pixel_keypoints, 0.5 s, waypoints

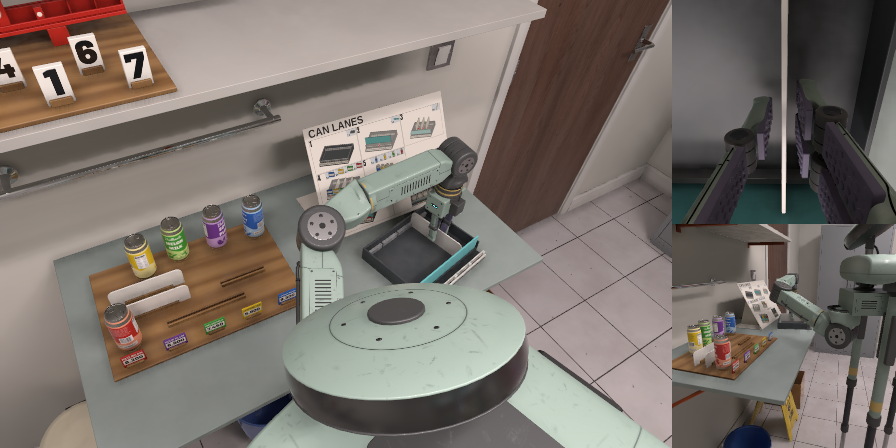R 259 21 1253, -4 70 72, 73 -47 50, 17. Base. Camera 948, 4 -69 -72

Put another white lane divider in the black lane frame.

R593436447579495451590487450 B500500500
